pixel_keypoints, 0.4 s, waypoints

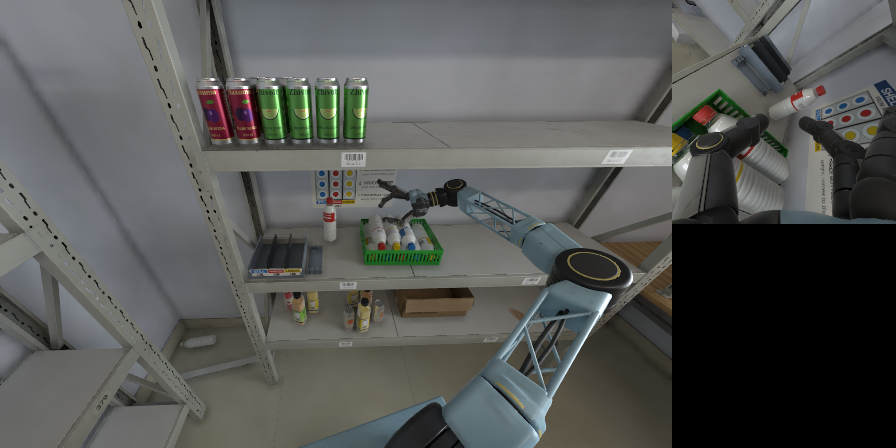R 209 -51 971, -93 25 27, -22 -97 14, 40, tips 0 -33 176, 30 125 157, 0 31 178, -30 124 157. Base. Head -15 34. Camera 1650, 0 -83 -56

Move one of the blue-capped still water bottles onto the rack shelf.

R591473493566502495559478479t500500500i500500500m500501500r500500500 B500500500
